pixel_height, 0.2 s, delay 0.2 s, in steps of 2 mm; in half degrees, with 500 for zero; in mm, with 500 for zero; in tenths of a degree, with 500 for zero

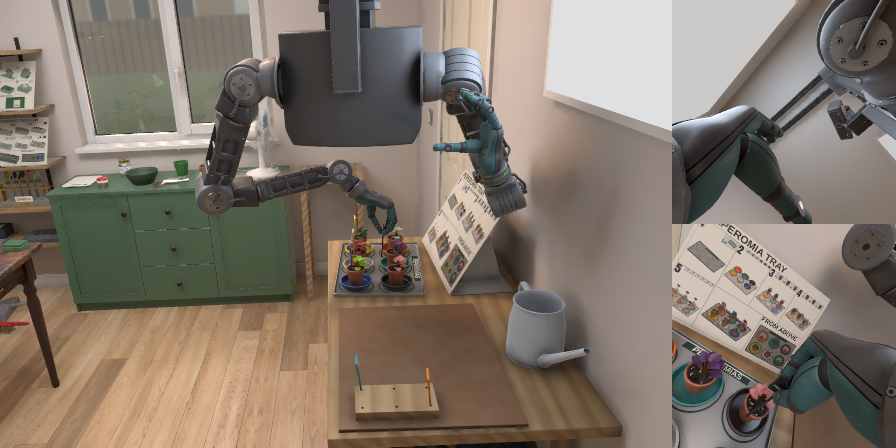R 116 596 1509, 12 99 -2, 99 -12 -9, 1, tips 15 37 124, 20 53 126, 4 54 125, -13 48 121. L 225 206 1091, -88 -42 -22, -44 89 7, 96, tips 15 12 123, 21 -106 124, 4 -106 125, -13 -107 122. Base. Camera 1688, -2 36 93, 100 4 0

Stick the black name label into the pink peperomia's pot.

R383231542500500500499t501507497i500496499m500498499r500501500 L451121741 B500500500
